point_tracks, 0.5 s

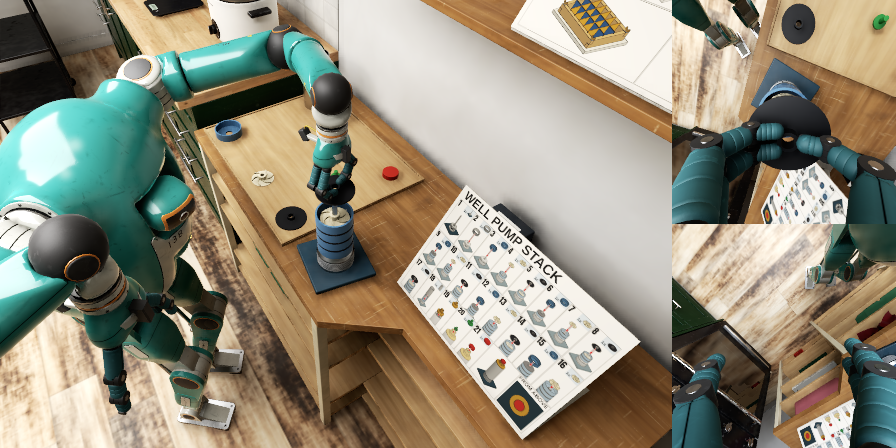R -273 181 635, 1 66 75, 10 -74 66, 126, tips 0 -75 146, 12 74 147, -12 74 147. L -5 -73 958, 1 67 74, 66 -56 49, 12, tips 0 21 130, 12 -8 131, -12 -9 132. Base. Camera 1730, -1 -66 -75
0: (111.4, 305.9, 0.545)
1: (121.9, 401.9, 0.587)
2: (162.0, 305.7, 0.683)
3: (0.000, -0.075, 0.146)
4: (0.012, 0.074, 0.147)
5: (-0.012, 0.074, 0.147)
10: (331.5, 144.7, 0.869)
11: (337.5, 185.3, 0.966)
12: (327.5, 193.2, 0.950)
13: (0.000, 0.021, 0.130)
14: (0.012, -0.008, 0.131)
15: (-0.012, -0.009, 0.132)
base: (0.000, 0.000, 0.000)

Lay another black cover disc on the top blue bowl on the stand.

10: (331.0, 151.5, 0.883)
11: (334.6, 193.8, 0.975)
12: (328.4, 198.5, 0.964)
13: (0.000, 0.017, 0.128)
14: (0.012, -0.006, 0.129)
15: (-0.012, -0.004, 0.128)
